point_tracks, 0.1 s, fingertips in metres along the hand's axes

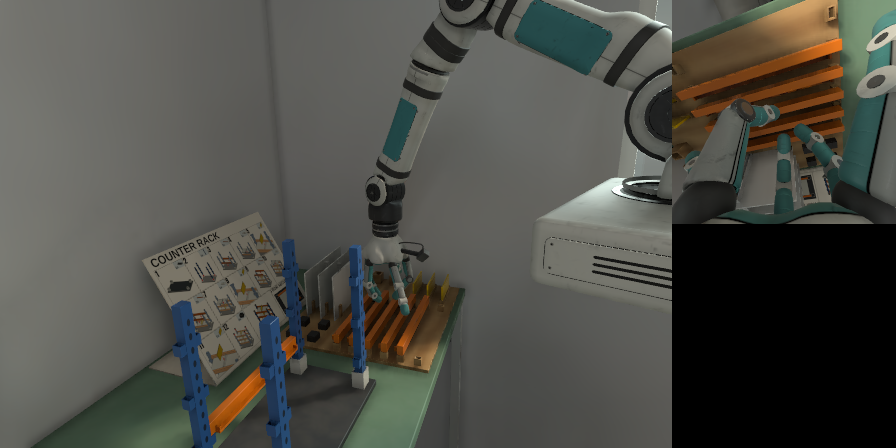R 118 166 1009, 4 96 27, -100 2 8, 28, tips 0 -22 147, 113 -37 129, 13 17 146, -13 18 147, -113 -37 129. Base. Camera 1368, -5 -96 -26
0: (384.4, 245.0, 0.977)
1: (395.0, 292.9, 1.007)
2: (374.6, 293.0, 1.011)
3 thumb: (0.000, -0.022, 0.147)
4 index: (0.113, -0.037, 0.129)
5 middle: (0.013, 0.017, 0.146)
6 ring: (-0.013, 0.018, 0.147)
7 little: (-0.113, -0.037, 0.129)
base: (0.000, 0.000, 0.000)

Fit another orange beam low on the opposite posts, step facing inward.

0: (403.9, 252.4, 0.987)
1: (414.2, 300.7, 1.011)
2: (394.1, 298.8, 1.026)
5 middle: (0.013, 0.018, 0.146)
7 little: (-0.112, -0.037, 0.129)
